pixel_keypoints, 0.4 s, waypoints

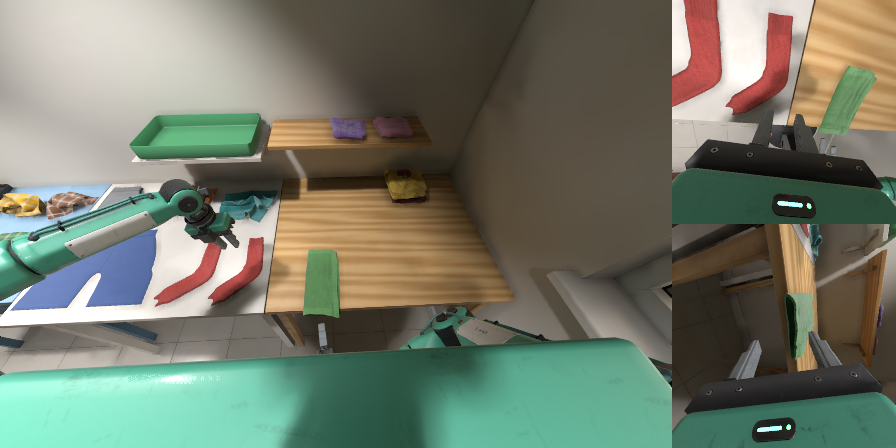R -42 356 717, -15 -54 82, -4 -83 -56, 71. L -328 62 690, 17 60 78, 98 -14 -10, 30. Base. Head -3 52. Camera 793, 0 -62 -78

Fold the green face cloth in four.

R488685565487645558486618556 L369493500 B500500500
